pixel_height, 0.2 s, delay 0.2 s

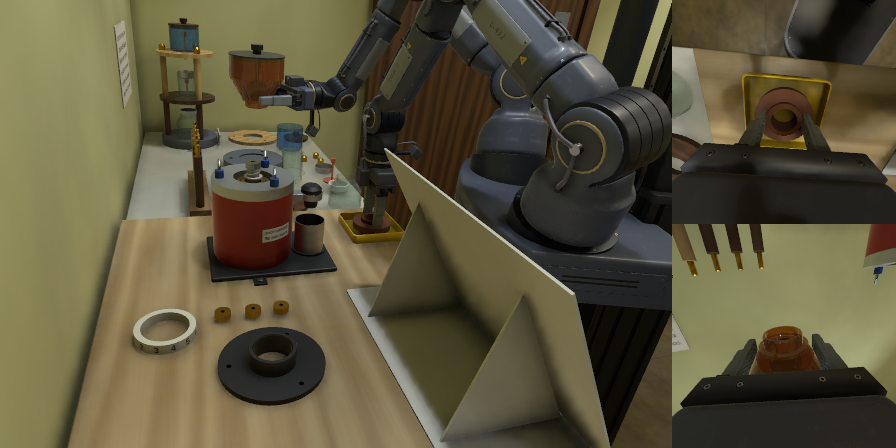R -164 209 1091, -85 0 -53, 53 0 -85, 79. L 115 431 981, 0 100 0, 29 0 -96, 50. Base. Camera 470, 3 42 91, 100 -7 0

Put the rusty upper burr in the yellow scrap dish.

R255096262500500500498 L372215038500500500516 B500500500
